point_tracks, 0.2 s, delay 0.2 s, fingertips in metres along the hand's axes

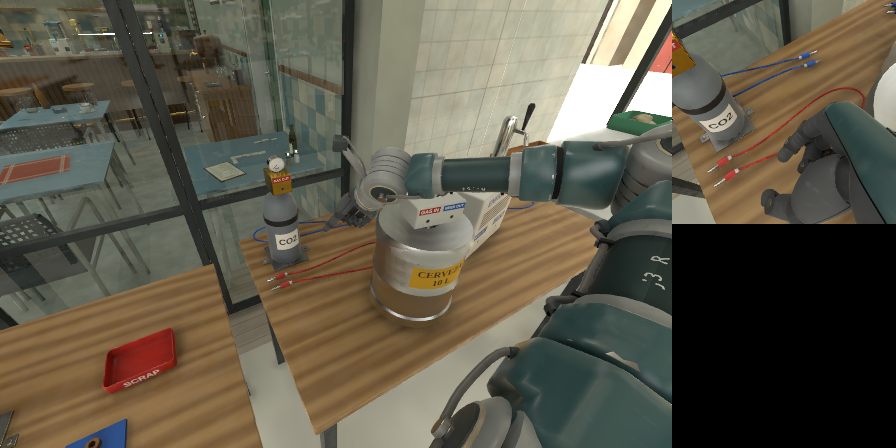R -8 -2 649, -63 61 48, 37 -31 88, 17, tips 15 24 125, 16 69 126, 6 44 74, -10 40 66, -21 39 60. Base. Head -44 36. Camera 667, 0 -81 -59
0: (367.3, 186.9, 0.592)
1: (328.1, 224.9, 0.633)
2: (334.3, 219.8, 0.666)
3 thumb: (0.015, 0.024, 0.125)
4 index: (0.016, 0.069, 0.126)
5 middle: (0.006, 0.044, 0.074)
6 ring: (-0.010, 0.040, 0.066)
7 little: (-0.021, 0.039, 0.060)
base: (0.000, 0.000, 0.000)
head: (-0.770, 0.623)

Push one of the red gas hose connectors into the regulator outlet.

0: (344.6, 213.3, 0.643)
1: (315.7, 251.4, 0.685)
2: (317.7, 247.6, 0.703)
3 thumb: (0.016, 0.035, 0.122)
4 index: (0.017, 0.058, 0.123)
5 middle: (0.006, 0.044, 0.073)
6 ring: (-0.010, 0.040, 0.065)
7 little: (-0.021, 0.039, 0.058)
